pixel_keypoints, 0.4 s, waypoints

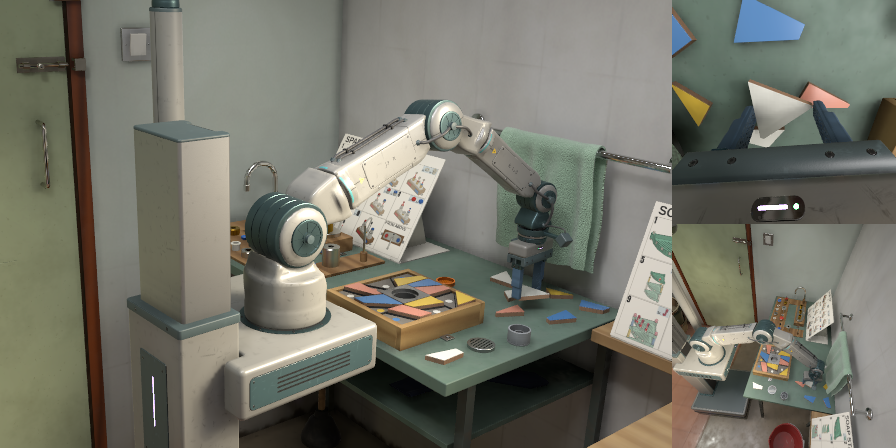R 436 150 1831, -3 95 30, -74 18 -65, 68. Base. Camera 717, 3 -96 -29

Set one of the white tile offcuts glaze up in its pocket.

R657500497670575482635574512 B500500500
